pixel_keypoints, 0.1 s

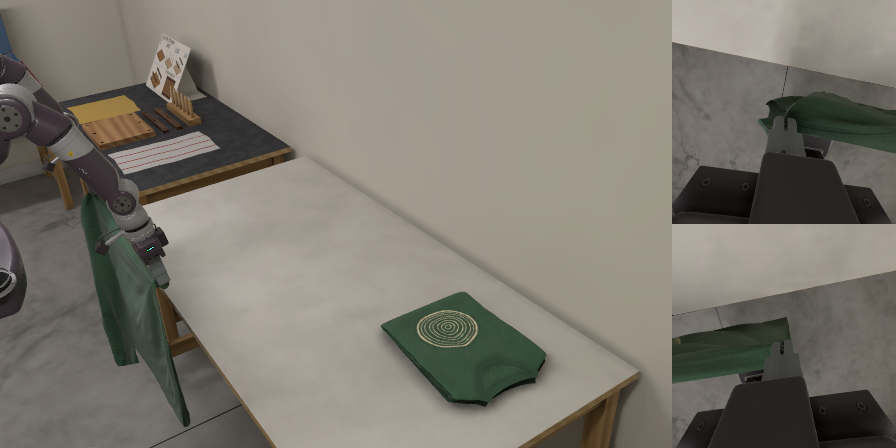R -403 124 1546, 24 81 53, 52 36 -77, 3. L -719 -102 1986, 17 79 59, 54 43 -72, 2. Base. Camera 1137, -6 -86 -50

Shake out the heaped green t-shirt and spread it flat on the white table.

R311537514329596511331600515 L247413511263465512262463508 B500500500
